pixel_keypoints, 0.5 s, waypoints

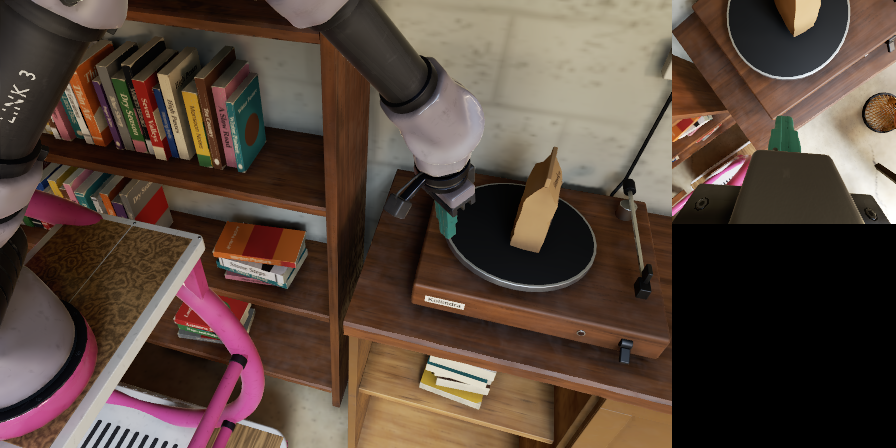R 171 7 798, 22 52 82, 54 64 -55, 0. Camera 708, -1 -71 -70

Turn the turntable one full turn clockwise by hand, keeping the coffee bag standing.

R690475513677521518690533518
